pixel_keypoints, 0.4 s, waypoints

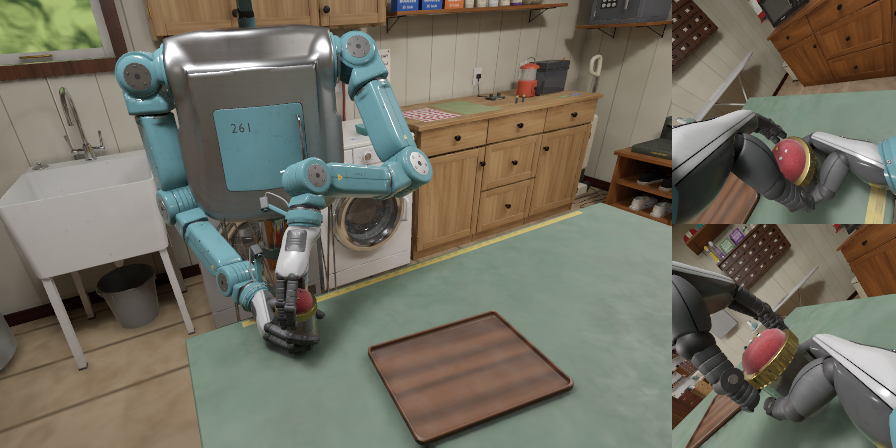R -40 188 707, 98 13 -13, -18 55 -81, 40, tips 16 19 123, 21 82 127, 5 67 125. L -73 140 688, 4 89 46, 12 -46 88, 88, tips 15 5 124, 23 -98 125, 7 -99 125. Camera 511, -6 -89 -44

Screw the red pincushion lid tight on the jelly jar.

R416635501480638492474666510t501522497i500496501m500481492 L451529501444596485475637517t500501500i500500500m500499500
